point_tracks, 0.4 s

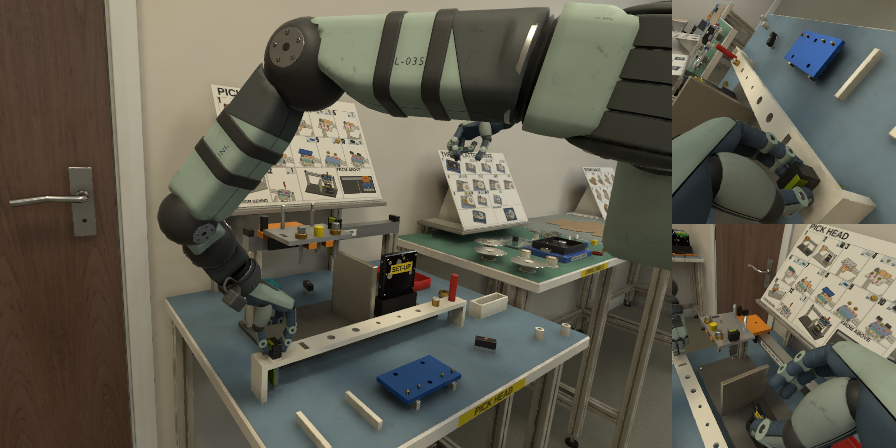R 282 -148 817, -29 89 -35, -91 -14 39, 29, tips 12 18 105, 20 60 105, 5 61 105, -8 34 55. L -99 192 610, -6 97 22, -80 8 -59, 13, tips 13 -25 105, 20 -51 106, 6 -52 106, -9 -34 55. Base. Camera 401, 5 -98 -21
0: (476.0, 109.3, 0.858)
1: (479.2, 154.6, 0.807)
2: (455.1, 153.0, 0.826)
3: (0.012, 0.018, 0.105)
4: (0.020, 0.060, 0.105)
5: (0.005, 0.061, 0.105)
6: (-0.008, 0.034, 0.055)
10: (275.3, 272.2, 0.584)
11: (263.4, 346.4, 0.600)
12: (282.3, 340.9, 0.619)
13: (0.013, -0.025, 0.105)
14: (0.020, -0.051, 0.106)
15: (0.006, -0.052, 0.106)
16: (-0.009, -0.034, 0.055)
base: (0.000, 0.000, 0.000)

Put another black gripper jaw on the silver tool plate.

0: (475.8, 109.3, 0.858)
1: (479.0, 154.6, 0.807)
2: (454.8, 153.0, 0.826)
3: (0.013, 0.018, 0.104)
10: (275.2, 269.3, 0.583)
11: (267.2, 342.5, 0.603)
12: (278.5, 339.3, 0.615)
13: (0.014, -0.039, 0.100)
14: (0.019, -0.044, 0.103)
15: (0.005, -0.045, 0.102)
16: (-0.009, -0.034, 0.053)
